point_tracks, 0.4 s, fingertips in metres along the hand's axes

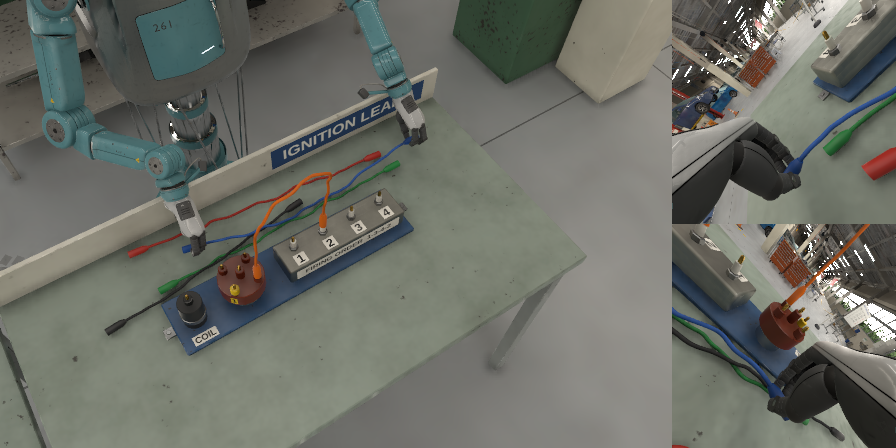R -338 50 1534, -8 62 78, 46 72 -52, 11, tips 15 33 125, 21 59 126, 4 58 123. L 203 -232 1727, 11 52 85, -60 -65 47, 11, tips 16 -32 124, 22 -58 125, 4 -57 125. Base. Camera 1390, 2 -54 -84
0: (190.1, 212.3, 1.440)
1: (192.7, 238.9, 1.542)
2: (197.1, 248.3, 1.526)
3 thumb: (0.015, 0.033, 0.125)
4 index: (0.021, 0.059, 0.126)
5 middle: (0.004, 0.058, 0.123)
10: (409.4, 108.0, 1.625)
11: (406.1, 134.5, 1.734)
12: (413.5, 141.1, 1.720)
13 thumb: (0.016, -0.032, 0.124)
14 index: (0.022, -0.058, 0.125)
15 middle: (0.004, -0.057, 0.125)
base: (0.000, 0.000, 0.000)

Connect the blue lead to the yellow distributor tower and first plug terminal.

0: (177.4, 208.3, 1.392)
1: (194.5, 230.4, 1.501)
2: (197.1, 237.0, 1.491)
3 thumb: (0.020, 0.056, 0.117)
4 index: (0.019, 0.041, 0.119)
5 middle: (0.004, 0.056, 0.124)
10: (418.7, 94.0, 1.590)
11: (405.7, 128.1, 1.685)
12: (411.3, 132.3, 1.677)
13 thumb: (0.020, -0.056, 0.115)
14 index: (0.020, -0.044, 0.120)
15 middle: (0.004, -0.051, 0.122)
